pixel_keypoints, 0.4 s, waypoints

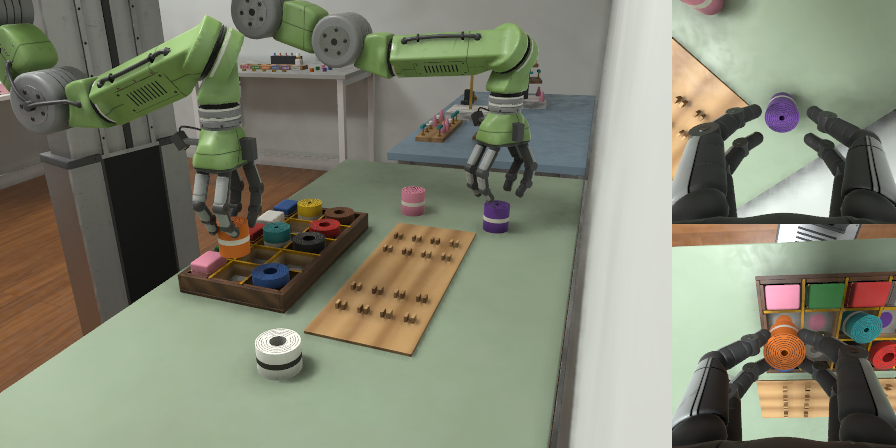R -159 -2 877, 3 93 37, 41 -35 84, 28, tips 19 -22 146, 18 23 146, -18 23 146, -18 -22 146. L 309 -65 1085, 4 93 38, 93 -17 33, 50, tips 18 33 146, 18 -33 146, -18 -33 147, -18 33 147. Base. Camera 439, -3 -93 -38

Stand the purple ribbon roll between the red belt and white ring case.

R387388502389508509401496495t500514495i500480493m500480493r500519493 L664357501674447500646455502t500500500i500501500m500501500r500499500 B500500500
